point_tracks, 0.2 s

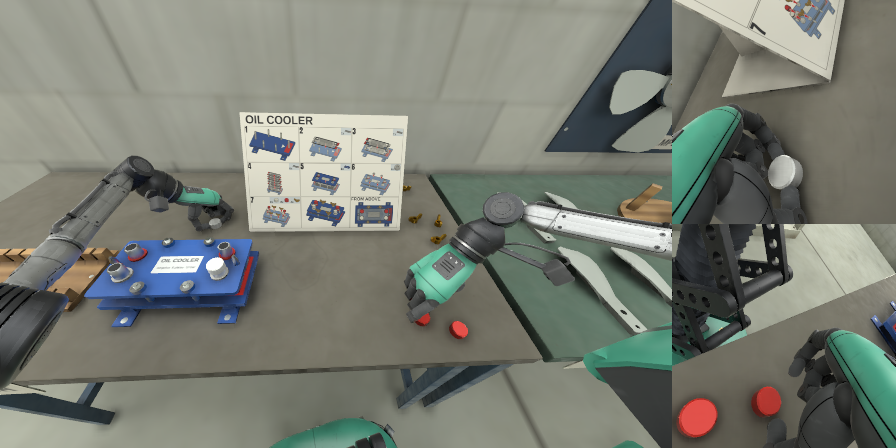R 175 167 435, -3 73 68, -85 34 -40, 28, tips 16 17 107, 16 76 107, 7 44 74, -10 40 66, -21 39 59. L -339 3 640, -3 73 68, -77 42 -48, 14, tips 17 -25 108, 18 -64 109, 7 -44 66, -9 -40 59, -21 -39 53. Base. Head -15 36. Camera 1298, 3 -73 -68
0: (448.6, 273.5, 0.352)
1: (433.4, 303.0, 0.444)
2: (416.4, 315.3, 0.425)
3: (0.016, 0.017, 0.107)
4: (0.016, 0.076, 0.107)
5: (0.007, 0.044, 0.074)
6: (-0.010, 0.040, 0.066)
7: (-0.021, 0.039, 0.059)
10: (200.2, 188.9, 0.558)
11: (209.9, 226.5, 0.631)
12: (222.2, 221.5, 0.648)
13: (0.017, -0.025, 0.108)
14: (0.018, -0.064, 0.109)
15: (0.007, -0.044, 0.066)
16: (-0.009, -0.040, 0.059)
17: (-0.021, -0.039, 0.053)
base: (0.000, 0.000, 0.000)
head: (-0.263, 0.629)

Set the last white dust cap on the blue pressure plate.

0: (448.6, 273.4, 0.353)
1: (433.4, 302.9, 0.444)
2: (416.4, 315.2, 0.425)
7: (-0.022, 0.039, 0.059)
10: (192.3, 182.7, 0.532)
11: (206.0, 221.7, 0.609)
12: (213.7, 218.5, 0.619)
13: (0.017, -0.029, 0.104)
14: (0.020, -0.053, 0.104)
15: (0.007, -0.044, 0.063)
16: (-0.010, -0.041, 0.057)
17: (-0.021, -0.040, 0.051)
